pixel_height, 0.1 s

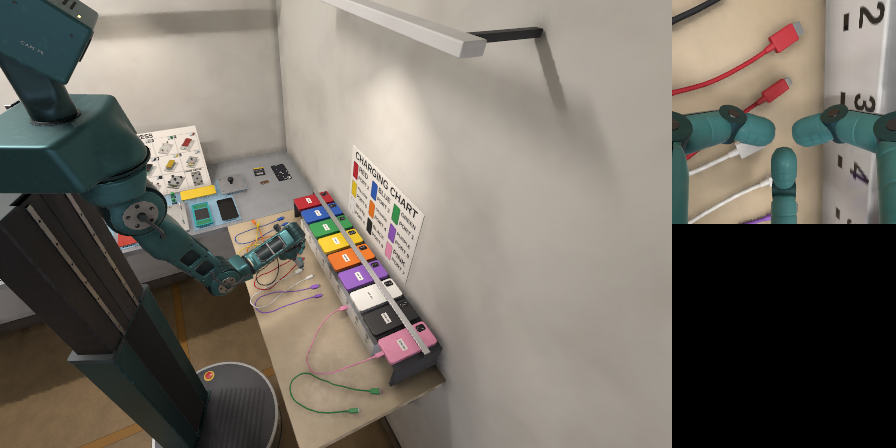R -114 959 877, 29 87 41, 96 -26 -13, 15, tips 0 -16 137, 13 8 136, -14 8 137. Base. Camera 1016, 2 67 75, 100 -3 0

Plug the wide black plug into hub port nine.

R293248049498493502501t500500500i500500500m500500500 B500500500
